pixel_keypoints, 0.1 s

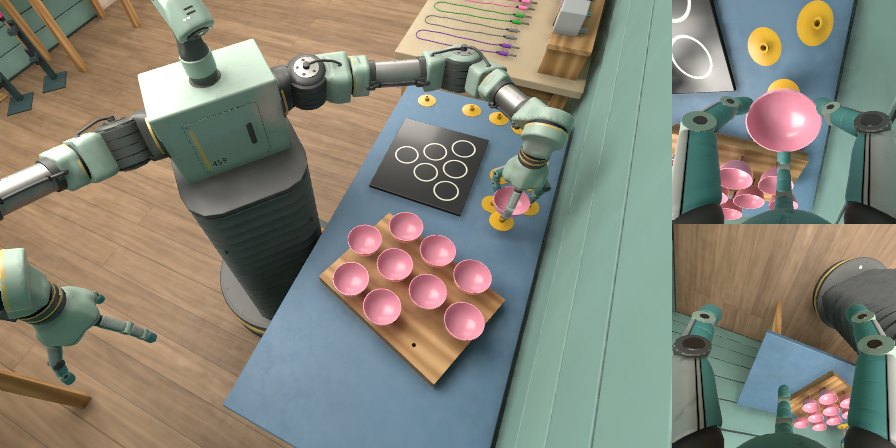R -410 200 698, 8 54 84, 53 -74 42, 142, tips 0 -82 147, 71 41 147, -71 41 147. L 432 -58 965, 9 54 84, 100 -7 -6, 76, tips 0 46 147, 40 -23 146, -40 -23 147. Base. Camera 952, -8 -54 -84

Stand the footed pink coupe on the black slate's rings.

R226631500233727500304610500 L664391528667437526635441524t500487498i483510496m518510496 B500500500
